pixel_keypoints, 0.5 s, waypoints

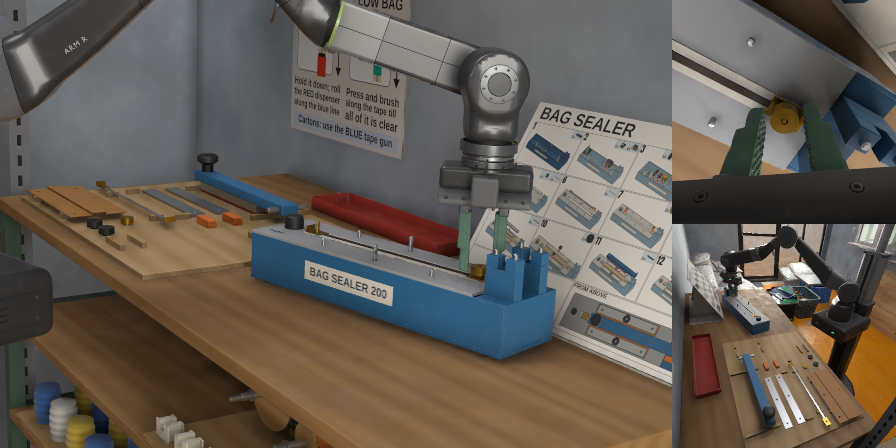R 179 46 1371, -4 97 24, 99 8 -15, 28. Base. Camera 461, 4 -97 -24

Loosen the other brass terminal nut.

R648412500637550503648557497 B500500500
